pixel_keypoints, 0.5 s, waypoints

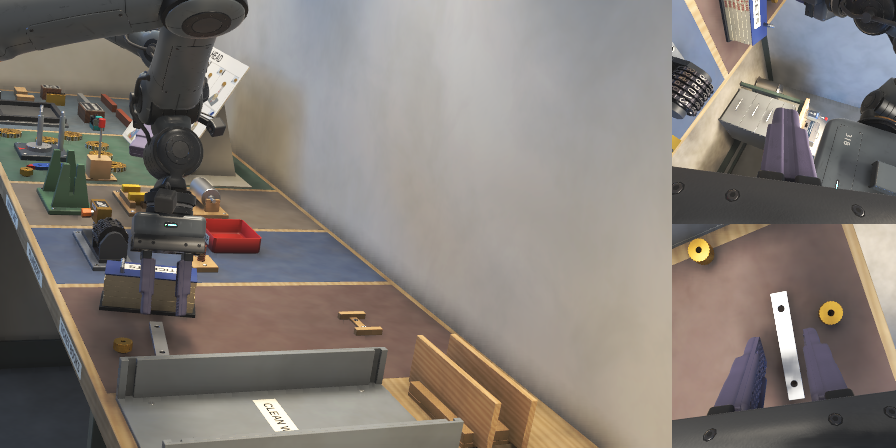R -232 111 1373, -4 99 -13, -96 -7 -28, 36. L -316 -122 1648, -23 56 -80, 7 -81 -59, 0. Base. Camera 577, 15 -95 -28

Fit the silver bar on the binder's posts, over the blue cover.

R332504503345637502309634504 L331333499305378500305394500 B500500500
